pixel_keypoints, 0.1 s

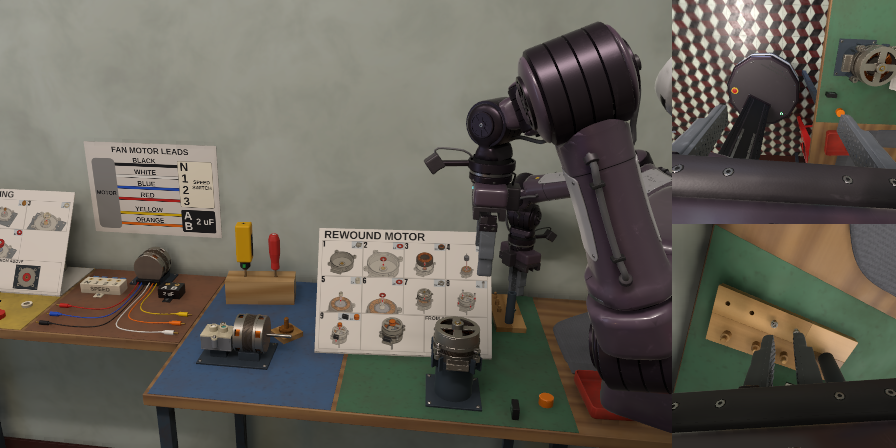R 480 174 1647, 0 94 34, 38 32 -87, 18. L 233 46 978, 0 94 34, 19 -34 92, 110. Base. Camera 1606, 0 -94 -35

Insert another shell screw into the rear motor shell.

R679539509670596509679605509 L652433500 B500500500
